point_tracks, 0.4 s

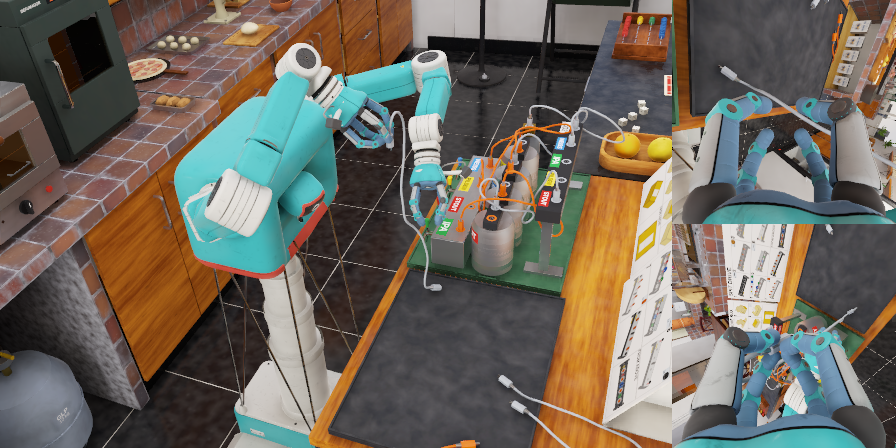R 93 -163 1307, 76 60 23, -30 2 95, 7, tips 0 -14 122, 4 0 116, 0 6 116, -15 0 121. L 215 -11 1551, 2 99 -16, 59 -14 -79, 36, tips 0 25 123, 25 0 123, 0 -25 123, -25 0 123. Base. Camera 1138, -11 -80 -59
0: (335.6, 98.4, 1.280)
1: (385.7, 137.5, 1.295)
2: (380.6, 139.4, 1.320)
3: (0.000, -0.014, 0.122)
4: (0.004, 0.000, 0.116)
5: (0.000, 0.006, 0.116)
6: (-0.015, 0.000, 0.121)
10: (426.6, 167.4, 1.570)
11: (437.5, 216.6, 1.529)
12: (420.4, 220.1, 1.574)
13: (0.000, 0.025, 0.123)
14: (0.025, 0.000, 0.123)
15: (0.000, -0.025, 0.123)
16: (-0.025, 0.000, 0.123)
base: (0.000, 0.000, 0.000)

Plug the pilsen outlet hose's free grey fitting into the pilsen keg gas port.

0: (334.2, 86.5, 1.265)
1: (384.1, 126.5, 1.284)
2: (380.3, 128.0, 1.303)
3: (-0.001, 0.004, 0.110)
4: (-0.015, 0.000, 0.100)
5: (0.000, -0.015, 0.100)
6: (0.018, 0.002, 0.091)
10: (428.1, 172.9, 1.586)
11: (437.1, 222.0, 1.544)
12: (420.5, 225.0, 1.590)
15: (0.000, -0.025, 0.124)
